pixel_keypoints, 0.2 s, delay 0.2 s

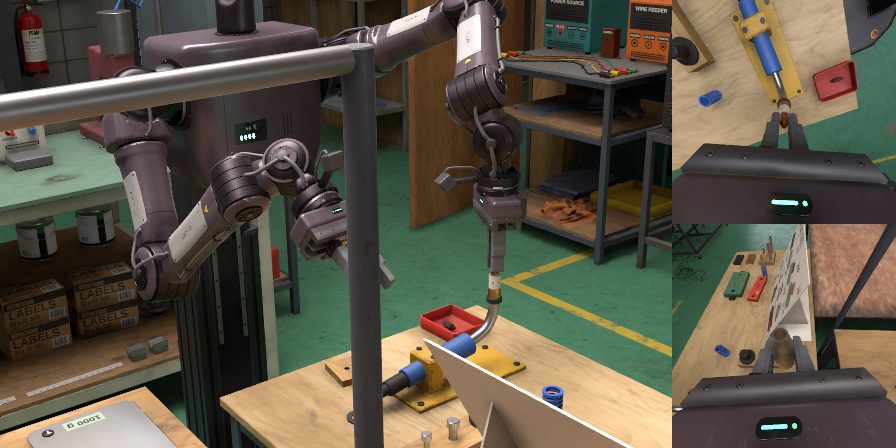R 52 76 1202, 56 74 -37, -74 25 -62, 25. L 259 62 1487, 4 94 34, -13 -33 94, 12. Base. Camera 756, -4 -94 -34

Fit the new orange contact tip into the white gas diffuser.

R488485500545581494533588506 L659452500653551503661564498 B500500500
